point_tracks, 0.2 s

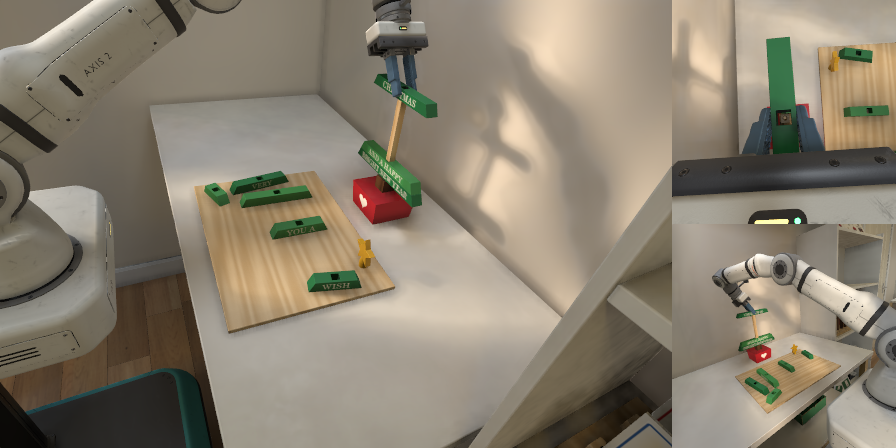R 135 -266 753, 17 98 11, -90 20 -38, 25. Base. Camera 529, 9 -79 -61
0: (394.1, 25.6, 0.740)
1: (412.6, 87.7, 0.762)
2: (393.5, 89.1, 0.744)
base: (0.000, 0.000, 0.000)

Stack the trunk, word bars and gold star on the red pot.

0: (392.1, 35.2, 0.751)
1: (405.2, 96.7, 0.767)
2: (396.9, 97.4, 0.760)
